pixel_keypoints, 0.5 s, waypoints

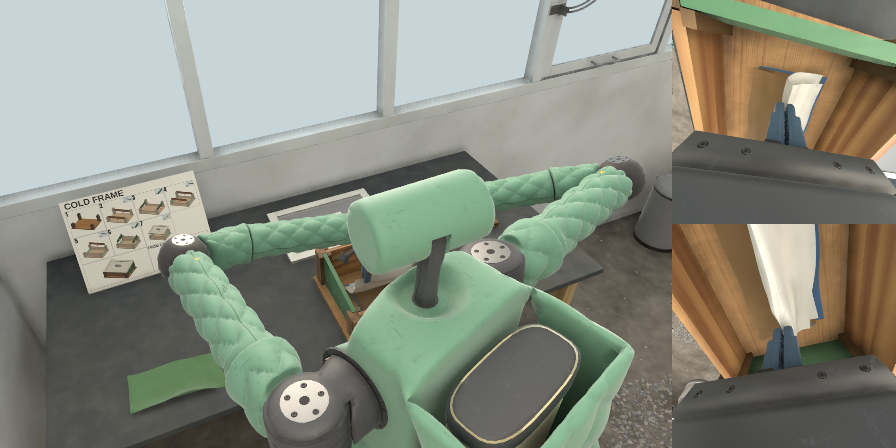R 257 113 1638, 1 75 66, -39 -60 70, 3. L 91 161 1588, 2 75 66, -39 -60 70, 2. Base. Camera 1235, -3 -77 -63

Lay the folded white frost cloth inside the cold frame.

R591533496589580495584569499 L536560496532599495535603499 B500500500
